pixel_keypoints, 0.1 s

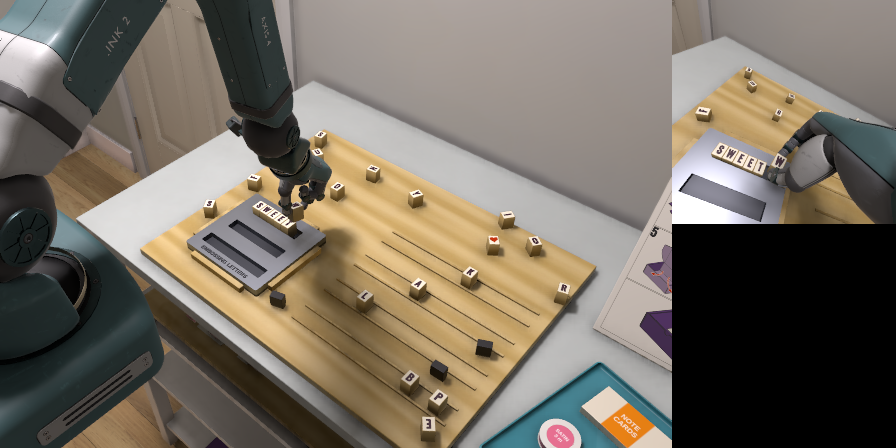R -67 -30 1116, -27 67 69, 76 -28 58, 9, tips 15 30 125, 15 64 125, 7 44 71. Base. Camera 1627, -1 -74 -68

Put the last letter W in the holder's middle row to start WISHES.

R439382514416466510426461507t500504499i500497499m500500500 B500500500
